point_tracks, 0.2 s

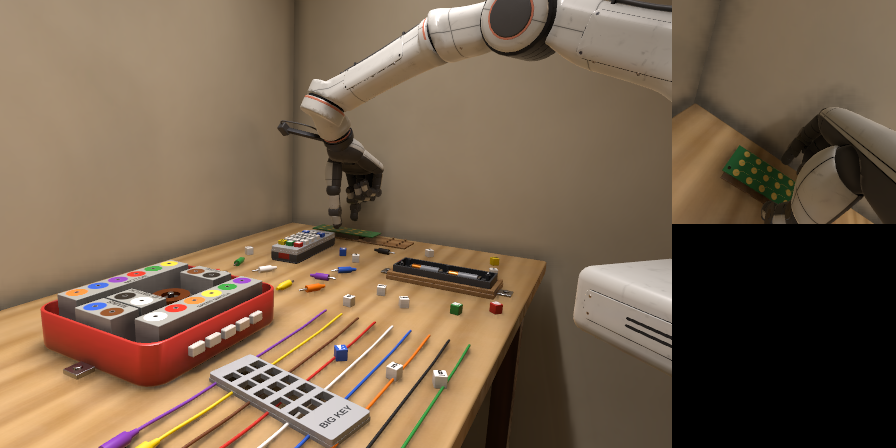R 24 -19 1169, -1 97 24, 49 -20 85, 39, tips 21 25 177, 21 108 178, 9 62 105, -14 57 93, -31 55 85. Base. Camera 281, 3 -98 -21
0: (346.0, 164.1, 1.140)
1: (339.0, 217.4, 1.144)
2: (350.9, 212.8, 1.194)
3: (0.021, 0.025, 0.177)
4: (0.021, 0.108, 0.178)
5: (0.009, 0.062, 0.105)
6: (-0.014, 0.057, 0.093)
7: (-0.031, 0.055, 0.085)
base: (0.000, 0.000, 0.000)

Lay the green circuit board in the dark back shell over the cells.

0: (346.7, 167.6, 1.145)
1: (339.6, 220.7, 1.148)
2: (351.4, 216.0, 1.198)
5: (0.009, 0.061, 0.105)
7: (-0.030, 0.055, 0.084)
